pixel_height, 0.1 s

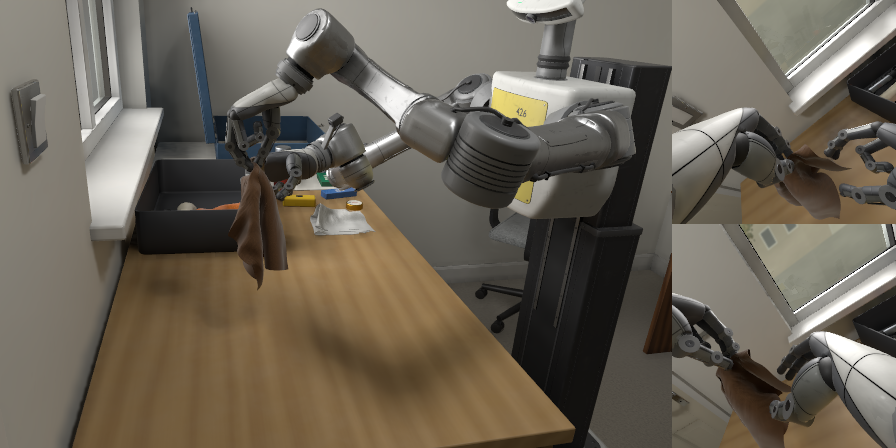R -115 323 984, -17 36 -92, -98 0 18, 40, tips 14 23 134, 25 79 135, 7 79 135, -11 43 71. L -129 249 921, 0 100 0, 99 0 14, 0, tips 18 -46 132, 25 -62 135, 7 -59 135, -11 -46 60. Base. Camera 551, 2 36 93, 100 -5 0

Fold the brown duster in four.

R265191228500500500498t500501500i500499500m500499500r500501500 L254161303t502478490i497515494m499512494r500500500
